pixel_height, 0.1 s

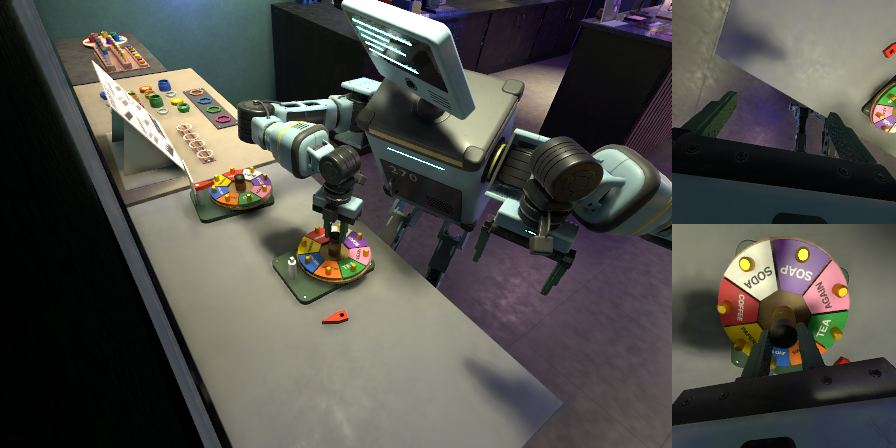R 28 641 699, 0 100 0, 88 0 -47, 30. L 330 475 442, 0 100 0, -80 0 60, 110. Base. Camera 740, 3 65 76, 100 -5 0

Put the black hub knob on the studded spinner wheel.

R334235096500500500489 L510269265
